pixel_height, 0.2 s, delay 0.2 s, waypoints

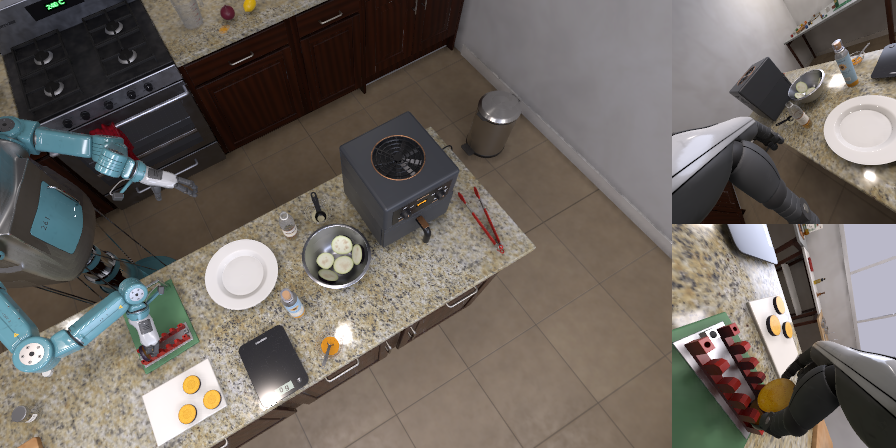R -715 1330 217, -41 88 -25, 53 1 -85, 35, tips 15 12 124, 15 80 125, 7 43 70. L -607 1119 655, 0 100 0, -99 0 -12, 96, tips 15 12 123, 21 -106 124, 4 -106 125. Base. Camera 1418, -7 90 43, 100 8 0

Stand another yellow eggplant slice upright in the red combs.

R150345073500500500497t500503500i500498500m500500501 L176195299 B500500500
